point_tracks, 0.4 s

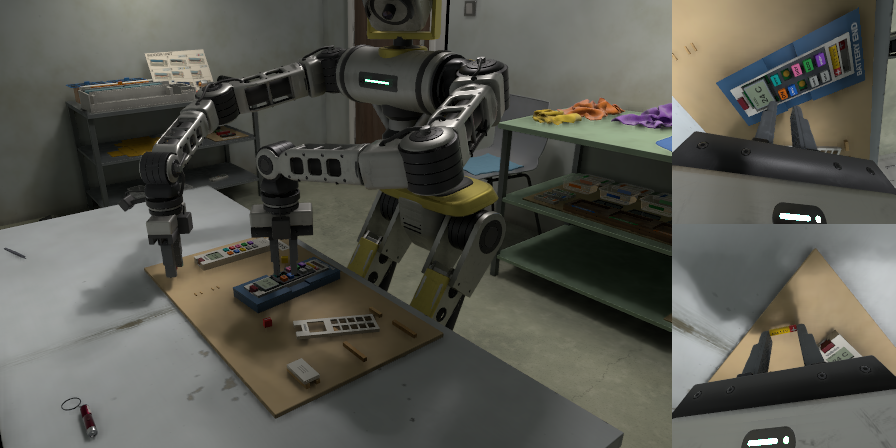R -331 86 1124, 2 92 38, 1 -38 92, 36. L -96 82 1037, 2 93 38, 100 -4 3, 20. Base. Camera 1250, -2 -93 -38
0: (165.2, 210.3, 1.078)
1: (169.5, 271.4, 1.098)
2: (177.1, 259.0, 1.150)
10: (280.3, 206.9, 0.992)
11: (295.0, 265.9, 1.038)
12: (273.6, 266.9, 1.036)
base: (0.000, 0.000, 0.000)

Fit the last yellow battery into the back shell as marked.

0: (194.0, 192.7, 1.067)
1: (199.9, 253.5, 1.092)
2: (201.9, 244.3, 1.133)
10: (267.2, 221.4, 0.927)
11: (279.5, 287.7, 0.960)
12: (264.3, 280.6, 0.985)
